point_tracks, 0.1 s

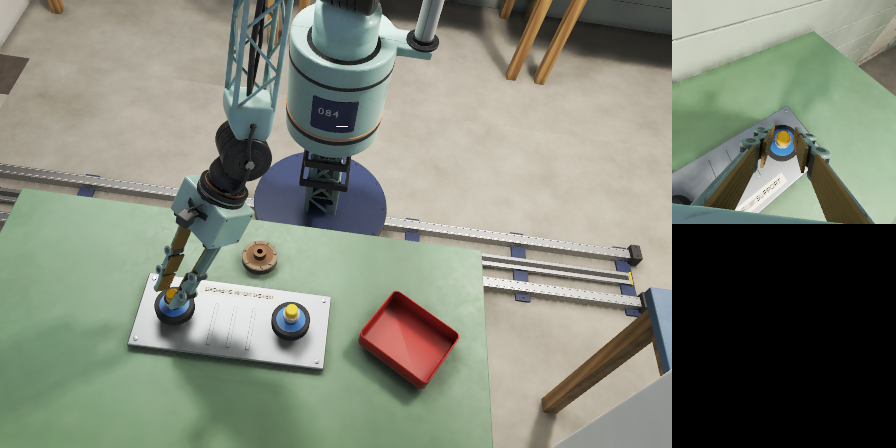R -321 128 1171, -48 76 44, -68 -64 36, 39. Camera 1171, 11 -57 -82
0: (194.6, 242.5, 1.117)
1: (180.5, 298.1, 1.160)
2: (163.2, 277.8, 1.181)

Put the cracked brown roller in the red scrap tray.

0: (194.5, 242.3, 1.116)
1: (182.0, 299.8, 1.157)
2: (161.5, 275.7, 1.182)
